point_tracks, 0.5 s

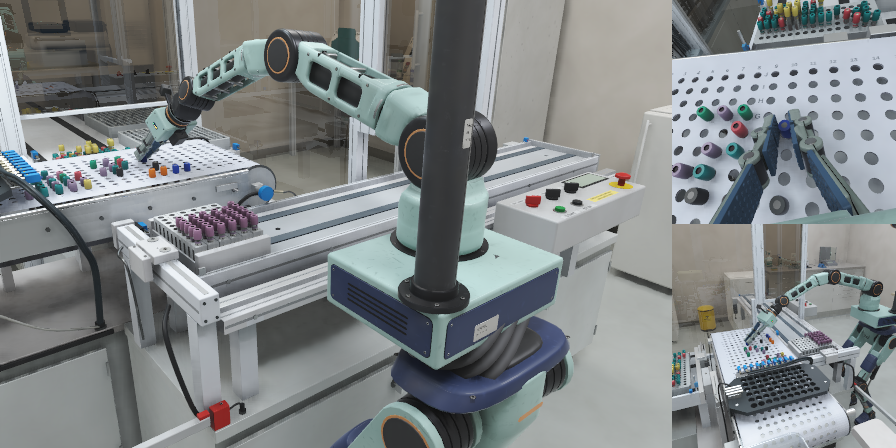R -494 -186 1446, -65 38 66, 58 -30 75, 14. Base. Camera 472, 2 -93 -37
0: (164.7, 128.0, 1.367)
1: (138.3, 152.4, 1.433)
2: (149.5, 149.6, 1.459)
base: (0.000, 0.000, 0.000)

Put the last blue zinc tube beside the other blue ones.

0: (163.5, 97.0, 1.339)
1: (137.0, 123.2, 1.406)
2: (147.1, 121.1, 1.429)
